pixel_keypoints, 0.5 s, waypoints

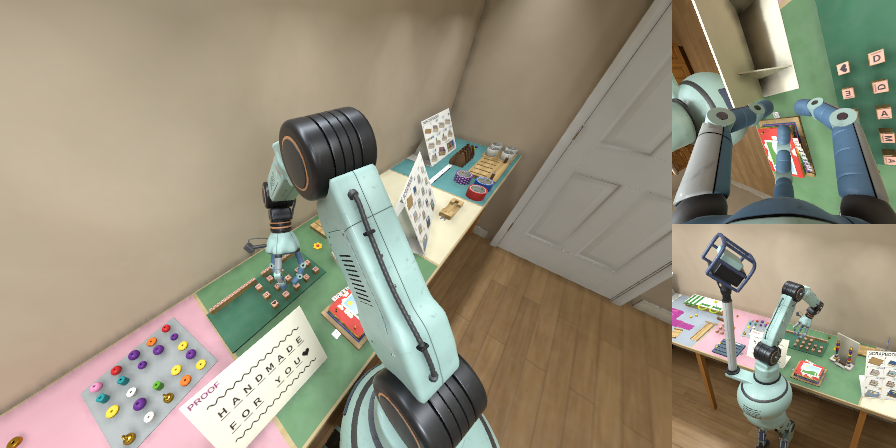R -144 167 653, 6 99 16, 12 -17 98, 29, tips 0 -22 147, 20 11 147, -20 11 147. Base. Camera 741, 0 -74 -67

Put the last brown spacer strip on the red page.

R387570402400637427406617443t500500500i500500499m500500500
